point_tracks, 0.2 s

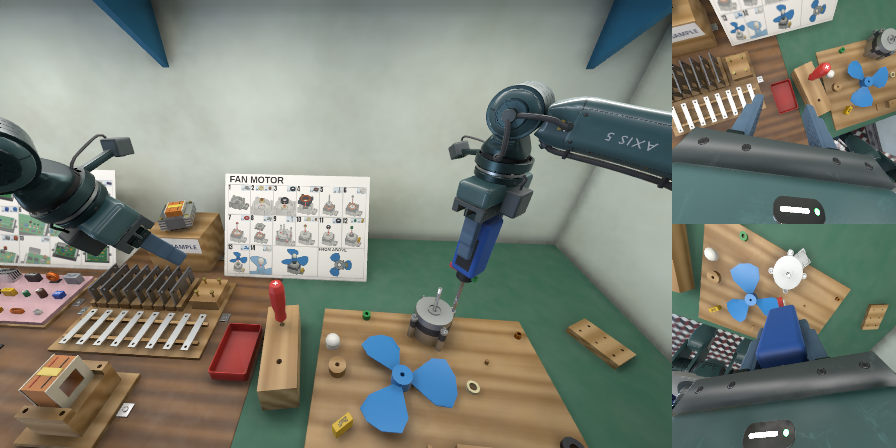R 228 34 462, 0 84 54, 84 -30 46, 42. L -265 39 434, 27 50 82, 84 29 -45, 56. Base. Camera 586, 0 -84 -54
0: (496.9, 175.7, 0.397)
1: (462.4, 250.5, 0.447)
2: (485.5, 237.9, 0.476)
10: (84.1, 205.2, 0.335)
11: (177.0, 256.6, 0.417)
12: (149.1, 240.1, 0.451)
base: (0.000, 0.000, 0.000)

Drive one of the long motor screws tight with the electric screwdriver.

0: (497.7, 196.0, 0.410)
1: (466.1, 265.5, 0.462)
2: (485.6, 254.9, 0.485)
10: (84.2, 205.3, 0.335)
11: (176.9, 256.6, 0.417)
12: (149.1, 240.2, 0.451)
